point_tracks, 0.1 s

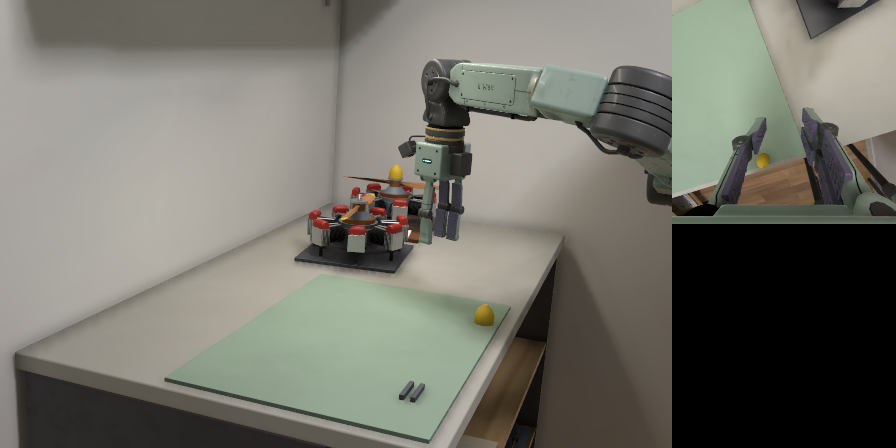R 167 10 1356, -5 97 24, 68 -14 72, 45. Base. Camera 442, 5 -97 -24
0: (441.8, 158.0, 1.327)
1: (423.8, 232.3, 1.333)
2: (447.0, 226.4, 1.379)
base: (0.000, 0.000, 0.000)

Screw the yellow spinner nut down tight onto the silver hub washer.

0: (462.8, 173.1, 1.279)
1: (448.9, 251.2, 1.280)
2: (463.3, 242.6, 1.335)
